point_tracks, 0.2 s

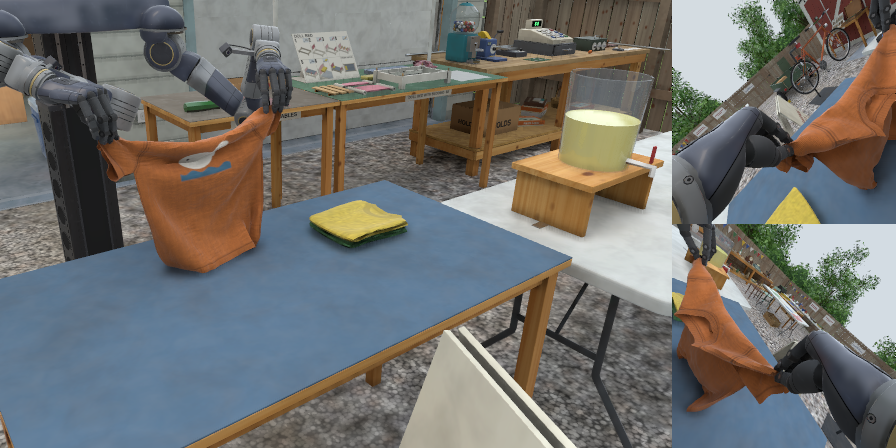R -438 -171 1120, 41 86 31, 90 -33 -29, 0, tips 15 41 125, 22 52 126, 3 49 125, -12 47 122, -28 49 109. L -159 -273 1369, 7 100 -3, -22 4 98, 0, tips 17 -43 125, 23 -57 127, 2 -47 123, -13 -47 121, -27 -49 109. Base. Camera 639, 3 -91 -41
0: (74.2, 76.5, 1.083)
1: (104.3, 136.5, 1.123)
2: (112.5, 132.7, 1.117)
3: (0.015, 0.041, 0.125)
4: (0.022, 0.052, 0.126)
5: (0.003, 0.049, 0.125)
6: (-0.012, 0.047, 0.122)
7: (-0.028, 0.049, 0.109)
10: (264.2, 57.0, 1.373)
11: (267.2, 108.3, 1.379)
12: (268.1, 106.2, 1.360)
13: (0.017, -0.043, 0.125)
14: (0.023, -0.057, 0.127)
15: (0.002, -0.047, 0.123)
16: (-0.013, -0.047, 0.121)
17: (-0.027, -0.049, 0.109)
base: (0.000, 0.000, 0.000)

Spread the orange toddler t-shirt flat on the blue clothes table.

0: (66.7, 59.7, 1.067)
1: (98.8, 120.7, 1.104)
2: (106.7, 116.5, 1.098)
3: (0.021, 0.084, 0.099)
4: (0.018, 0.024, 0.112)
5: (0.005, 0.038, 0.119)
6: (-0.012, 0.048, 0.122)
10: (265.4, 43.4, 1.361)
11: (268.6, 94.8, 1.363)
12: (269.5, 92.2, 1.344)
13: (0.022, -0.086, 0.098)
14: (0.019, -0.028, 0.113)
15: (0.005, -0.040, 0.119)
